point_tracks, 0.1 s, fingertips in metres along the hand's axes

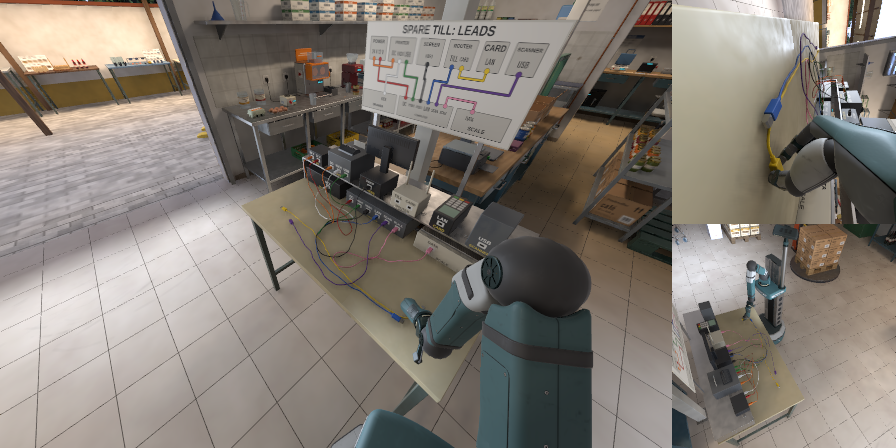R 287 304 785, 55 32 78, -56 -55 62, 3, tips 15 33 124, 16 58 125, 6 45 63. Base. Head 32 42. Camera 766, 0 -74 -67
0: (406.7, 309.1, 0.692)
1: (419.4, 312.3, 0.778)
2: (414.3, 307.2, 0.792)
3 thumb: (0.015, 0.033, 0.124)
4 index: (0.016, 0.058, 0.125)
5 middle: (0.006, 0.045, 0.063)
base: (0.000, 0.000, 0.000)
head: (0.565, 0.734)

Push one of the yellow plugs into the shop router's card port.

0: (404.3, 313.7, 0.695)
1: (418.3, 311.2, 0.784)
2: (413.6, 307.0, 0.796)
3 thumb: (0.016, 0.046, 0.120)
4 index: (0.018, 0.047, 0.122)
5 middle: (0.006, 0.045, 0.062)
